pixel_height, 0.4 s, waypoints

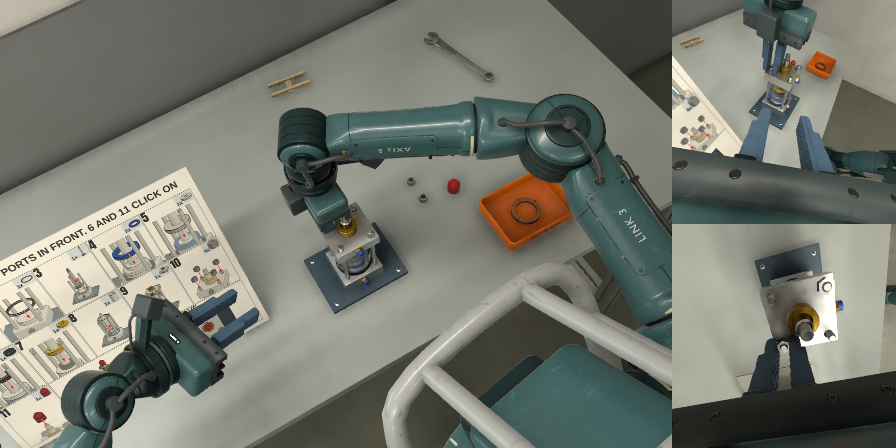R -114 865 475, -1 100 0, 47 1 -88, 13. L -214 790 310, 58 47 66, 75 1 -66, 30. Base. Camera 1019, -10 88 47, 99 11 0

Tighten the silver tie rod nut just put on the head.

R323219154500510500488 L238308228 B500500500
